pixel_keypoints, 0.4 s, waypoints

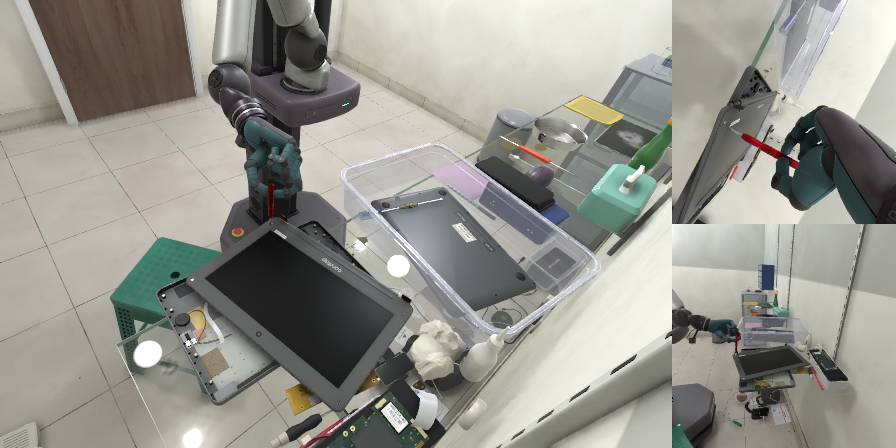R -107 -44 605, -10 89 -45, 98 17 11, 0, tips 18 36 107, 19 55 108, 6 45 63, -10 43 56, -22 42 51. Camera 503, 12 -71 -70

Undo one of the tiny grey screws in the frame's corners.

R445368477428458493440460493t501505498i501493496r500500500l500500501
